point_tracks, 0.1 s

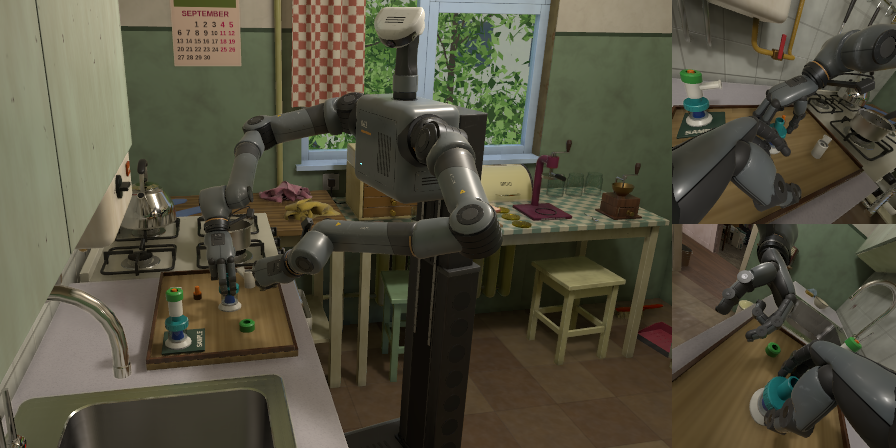R -269 154 1512, 5 95 30, 16 28 -94, 48, tips 19 14 124, 26 78 125, 6 78 125, -14 43 56. L -154 130 1484, 2 36 93, 99 -11 2, 25, tips 17 -18 124, 26 -74 125, 6 -44 75, -13 -40 67. Camera 726, 2 -94 -33
0: (222.9, 238.9, 1.477)
1: (228.1, 279.0, 1.544)
2: (227.9, 289.2, 1.480)
3: (0.019, 0.014, 0.124)
4: (0.026, 0.078, 0.125)
5: (0.006, 0.078, 0.125)
6: (-0.014, 0.043, 0.056)
10: (266.4, 260.9, 1.372)
11: (281.6, 274.6, 1.485)
12: (263.5, 276.6, 1.484)
13: (0.017, -0.018, 0.124)
14: (0.026, -0.074, 0.125)
15: (0.006, -0.044, 0.075)
16: (-0.013, -0.040, 0.067)

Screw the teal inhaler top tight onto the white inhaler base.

0: (222.9, 238.9, 1.476)
1: (228.1, 278.1, 1.549)
2: (227.9, 290.0, 1.475)
3: (0.018, 0.008, 0.124)
4: (0.027, 0.084, 0.125)
5: (0.006, 0.084, 0.125)
6: (-0.014, 0.040, 0.062)
10: (273.8, 251.6, 1.425)
11: (289.5, 270.1, 1.531)
12: (271.6, 271.8, 1.532)
13: (0.017, -0.017, 0.124)
14: (0.026, -0.075, 0.125)
15: (0.006, -0.044, 0.076)
